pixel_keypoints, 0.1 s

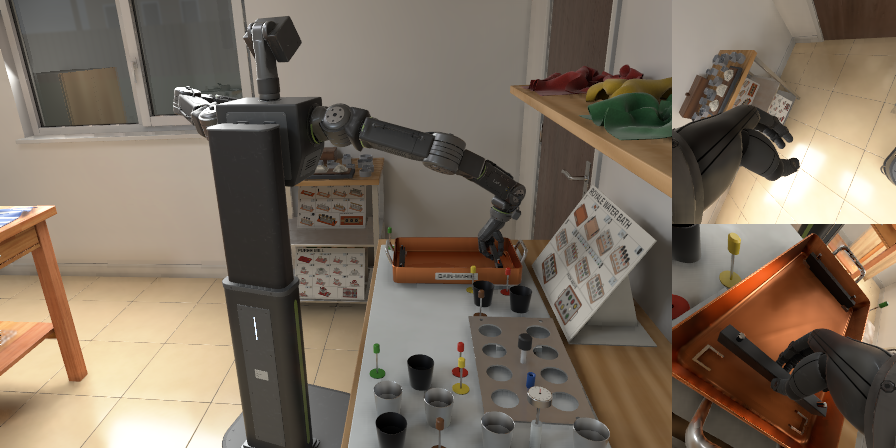R 490 94 1544, 39 88 27, -91 32 27, 12, tips 12 28 104, 20 52 105, 5 52 105, -9 36 47, -19 36 42. L -227 -254 2023, -15 98 12, -56 2 -83, 21, tips 13 -22 104, 20 -56 106, 5 -56 105, -8 -33 56, -18 -33 50. Base. Camera 709, -6 -94 -35

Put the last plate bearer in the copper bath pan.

R646493500662543501655545499t501513496i499493498m500492497r500500500l500500500 L447360500t500501500i500500500m500501500r500500500l500500500 B500500500
